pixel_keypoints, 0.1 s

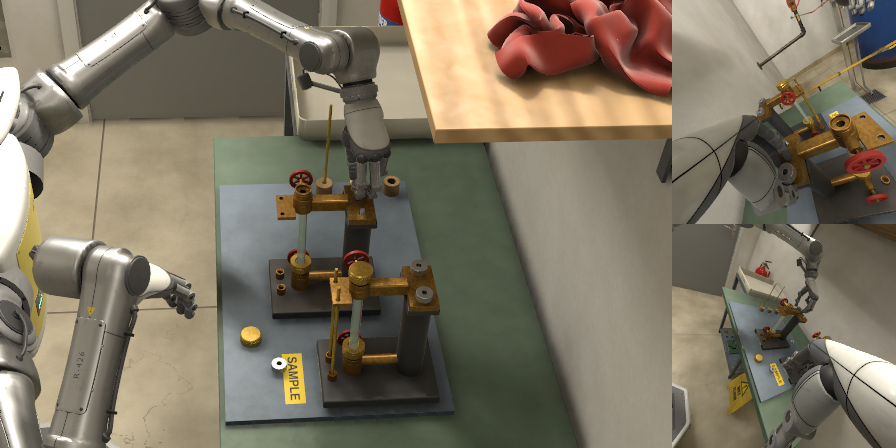R -279 145 1543, -5 73 68, 70 -46 54, 104, tips 9 -10 133, 25 112 135, 7 113 135, -11 113 131. L 39 -72 1865, -5 73 68, -34 -65 68, 34, tips 14 -25 134, 26 -76 136, 7 -75 135, -11 -45 63. Base. Camera 1472, 5 -73 -68

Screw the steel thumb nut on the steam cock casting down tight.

R302561500t500500500i500500500 L527356500516421501528452499t499500501i499500500m500498501r500501506 B500500500
